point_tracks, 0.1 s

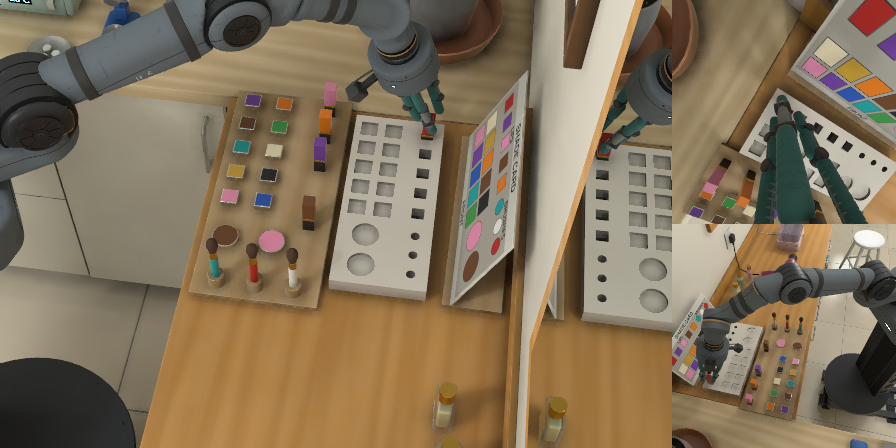R 151 -178 1837, 29 43 85, 89 20 -40, 29. Base. Camera 1477, 1 -58 -82
0: (410.3, 74.8, 1.735)
1: (413.5, 112.3, 1.847)
2: (441.0, 117.0, 1.828)
base: (0.000, 0.000, 0.000)

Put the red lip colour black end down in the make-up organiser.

0: (410.5, 74.6, 1.735)
1: (411.2, 111.6, 1.849)
2: (444.0, 117.1, 1.826)
base: (0.000, 0.000, -0.001)
